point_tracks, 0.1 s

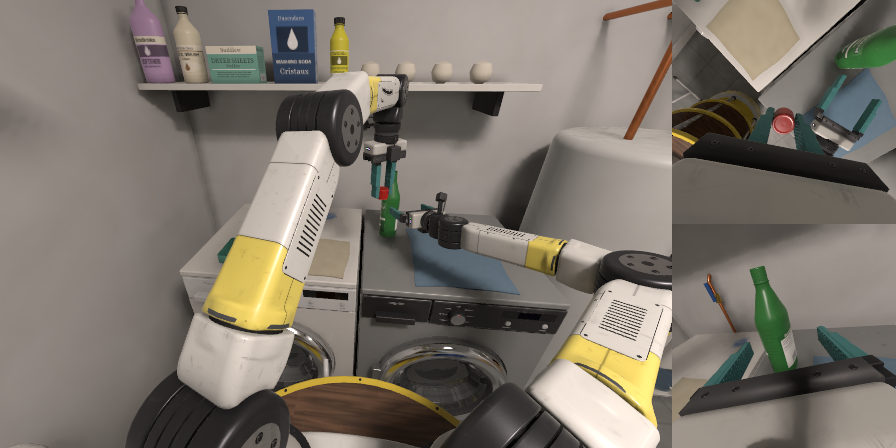R 258 -52 976, -21 -29 93, 98 -11 19, 110. L 132 -93 786, 0 87 49, 87 -25 44, 34. Camera 579, 0 -88 -48
0: (424.4, 217.4, 0.864)
1: (390.0, 210.2, 0.964)
2: (423.7, 206.7, 0.988)
10: (384.2, 148.8, 0.727)
11: (388.0, 188.8, 0.798)
12: (373.1, 192.5, 0.774)

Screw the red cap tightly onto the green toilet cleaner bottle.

0: (417.1, 217.5, 0.869)
1: (383.6, 210.4, 0.969)
2: (417.2, 206.8, 0.994)
10: (384.6, 138.9, 0.703)
11: (386.6, 181.3, 0.772)
12: (375.0, 184.7, 0.749)
